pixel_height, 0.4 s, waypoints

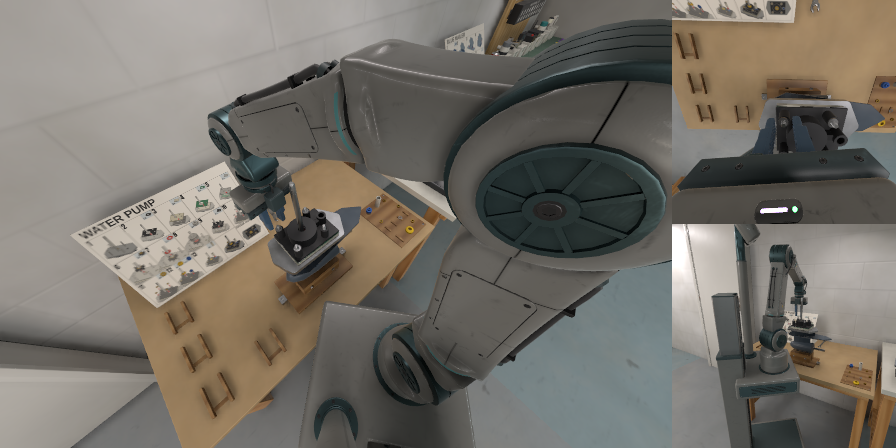R -140 414 303, 0 100 0, 66 0 75, 24. Base. Head 9 55. Camera 740, 0 82 58, 100 0 0

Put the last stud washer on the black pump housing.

R287194347500501500500
